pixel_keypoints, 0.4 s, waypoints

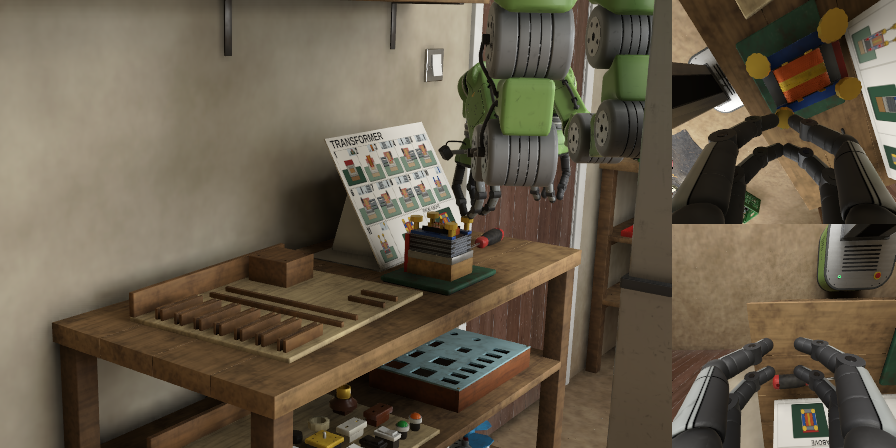R 480 -67 2135, -2 97 22, -59 17 -79, 22, tips 18 -19 147, 18 19 147, -18 19 147, -18 -19 146. L 281 -28 1913, -2 97 23, -44 -22 87, 9, tips 18 11 146, 18 -13 146, -18 -6 143, -18 6 143. Base. Camera 536, 2 -97 -22

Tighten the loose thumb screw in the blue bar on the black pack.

R714375501715452502705456499t500499500i500500500m500500500r500499500 L641393493639480491636482495t500491496i500515494m500507497r500493497 B500500500
